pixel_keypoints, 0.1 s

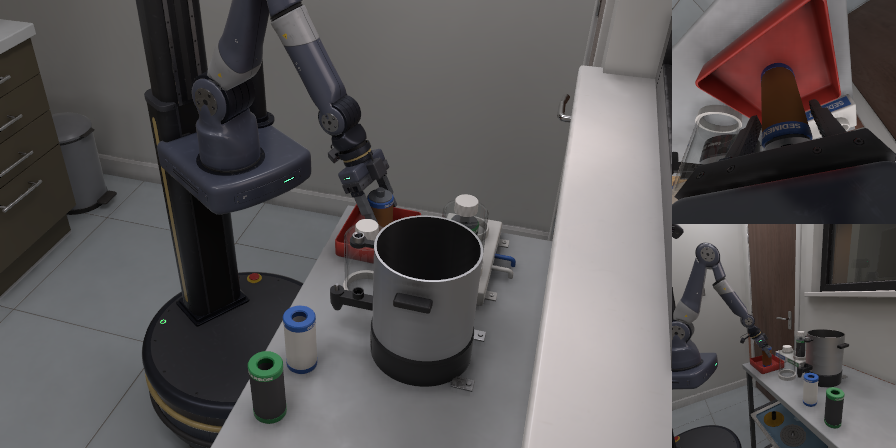R 97 -28 1527, 40 87 30, 55 -49 67, 72. Base. Camera 957, -1 -81 -59

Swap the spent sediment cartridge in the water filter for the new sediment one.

R518387492530478493552448493 B500500500
